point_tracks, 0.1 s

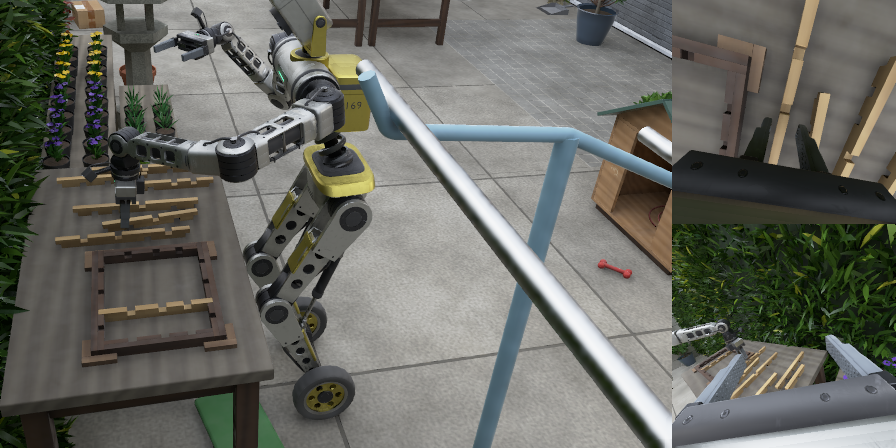R -482 -502 2098, -61 45 -66, -80 -33 51, 110. L -522 -14 1768, -16 84 51, -28 -54 80, 34. Base. Camera 1047, 8 -84 -54
0: (200.3, 40.2, 2.177)
1: (185.7, 56.5, 2.066)
2: (155.6, 47.2, 2.131)
10: (124.1, 174.7, 1.706)
11: (123.1, 211.7, 1.789)
12: (124.0, 223.3, 1.746)
base: (0.000, 0.000, 0.000)

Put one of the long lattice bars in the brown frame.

10: (122.9, 186.6, 1.722)
11: (125.9, 222.6, 1.808)
12: (126.8, 234.3, 1.765)
